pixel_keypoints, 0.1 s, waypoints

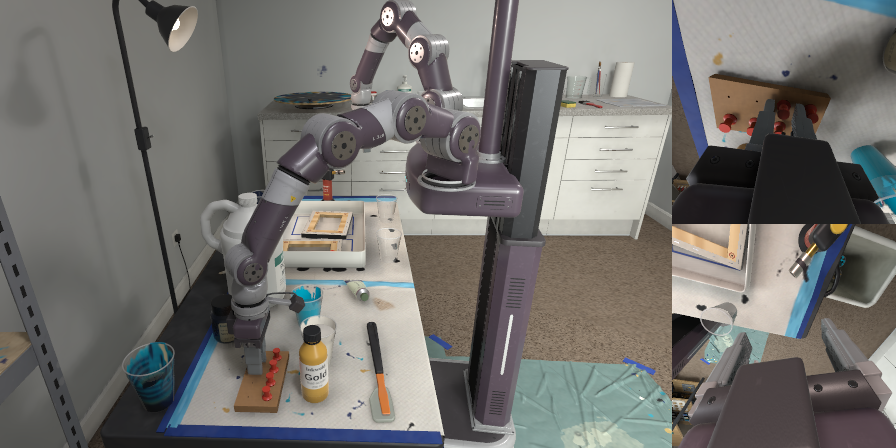R 92 -292 1660, 1 91 41, -38 -38 84, 94. L -159 279 895, 2 92 40, 6 -40 91, 25. Base. Camera 648, -2 -91 -41

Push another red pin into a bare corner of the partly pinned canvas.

R524334500530388500517377500 L414631500422700487419710513 B500500500
